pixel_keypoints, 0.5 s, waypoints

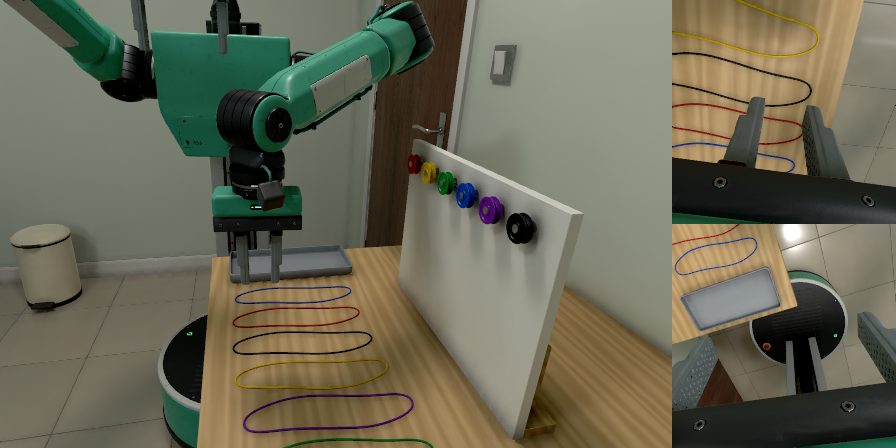R -240 -284 664, -4 93 37, -99 0 -10, 110. L -105 69 585, -4 93 37, -99 2 -16, 30. Camera 1241, 4 -93 -37

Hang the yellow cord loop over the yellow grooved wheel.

R341119500 L395587520382700516418696518
